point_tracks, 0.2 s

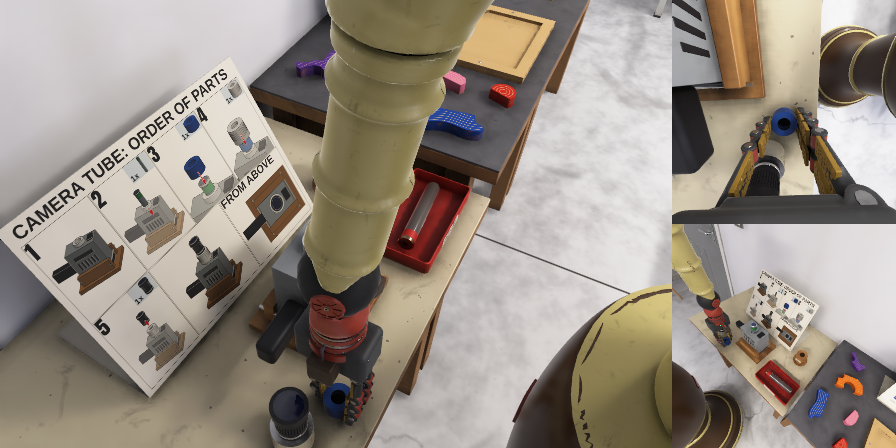R 3 231 764, 0 66 75, 87 37 -32, 39. Camera 756, 0 -66 -75
0: (337.4, 351.6, 0.673)
1: (318.5, 384.8, 0.773)
2: (356.5, 404.9, 0.754)

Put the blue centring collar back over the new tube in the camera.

0: (337.0, 342.3, 0.656)
1: (320.5, 378.9, 0.755)
2: (353.6, 396.3, 0.739)
